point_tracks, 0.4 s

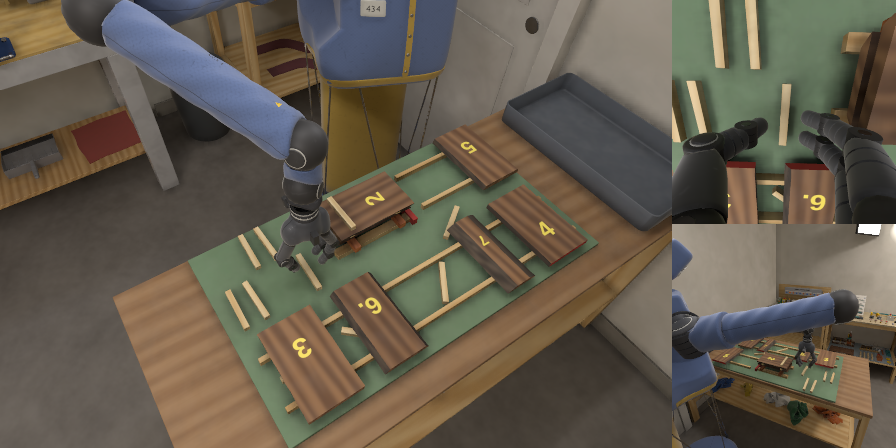R -68 82 1133, -2 60 80, 86 -41 32, 42, tips 0 -33 177, 15 31 178, -15 32 178. Base. Camera 1032, 1 -60 -80
0: (304.5, 228.0, 1.037)
1: (294.7, 263.7, 1.123)
2: (317.7, 252.4, 1.143)
3: (0.000, -0.033, 0.177)
4: (0.015, 0.031, 0.178)
5: (-0.015, 0.032, 0.178)
base: (0.000, 0.000, 0.000)

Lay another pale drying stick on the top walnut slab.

0: (305.2, 235.3, 1.059)
1: (297.9, 268.8, 1.147)
2: (315.8, 260.1, 1.162)
3: (0.000, -0.025, 0.177)
4: (0.015, 0.026, 0.178)
5: (-0.015, 0.024, 0.178)
